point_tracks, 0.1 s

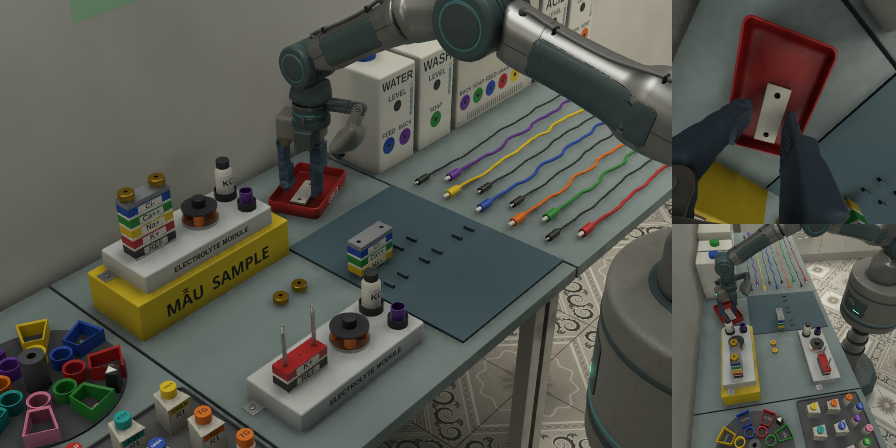R -41 -67 1756, 2 83 55, 94 17 -29, 40. Base. Camera 943, -2 -83 -55
0: (310.2, 127.9, 1.689)
1: (297.3, 183.9, 1.764)
2: (328.0, 189.0, 1.747)
base: (0.000, 0.000, 0.000)

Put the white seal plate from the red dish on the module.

0: (310.5, 133.3, 1.695)
1: (297.5, 188.8, 1.770)
2: (328.2, 194.0, 1.753)
